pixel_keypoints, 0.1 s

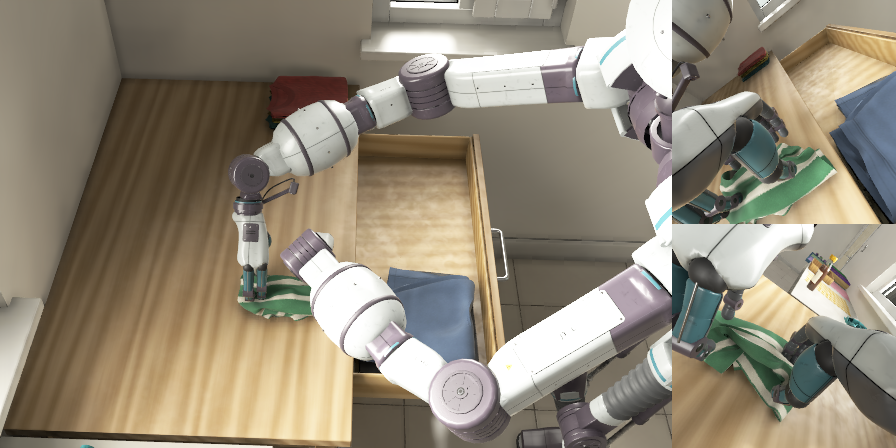R -174 129 1865, -1 69 72, -2 72 -69, 49, tips 21 23 153, 30 93 155, 6 93 154. L -33 121 1849, -1 66 76, -1 76 -66, 49, tips 21 -23 153, 30 -92 154, 6 -92 155. Base. Camera 1618, 1 -67 -74

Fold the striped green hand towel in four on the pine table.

R420530500424564501421602498t500499500i500500500m500501500 L484528500484599499485559501t500501500i500499500m500499500 B500500500
